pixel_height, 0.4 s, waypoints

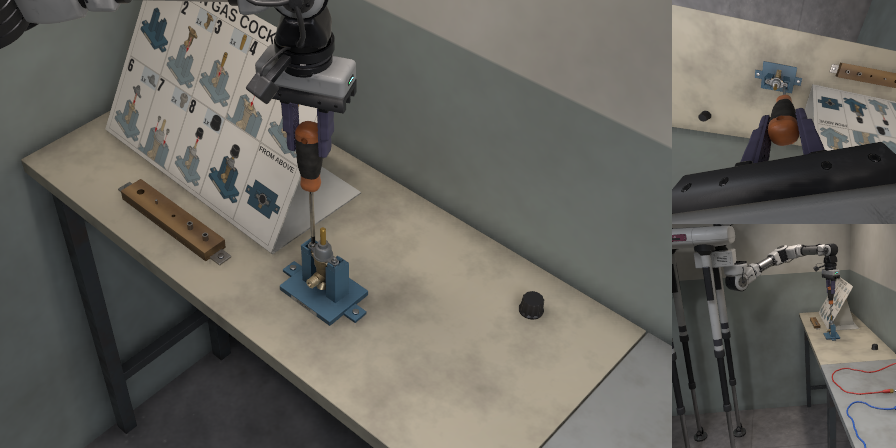R -38 762 941, 1 100 -1, -94 1 35, 31. Base. Camera 1025, 0 69 72, 100 1 0

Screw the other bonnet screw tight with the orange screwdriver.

R307143260500428500469
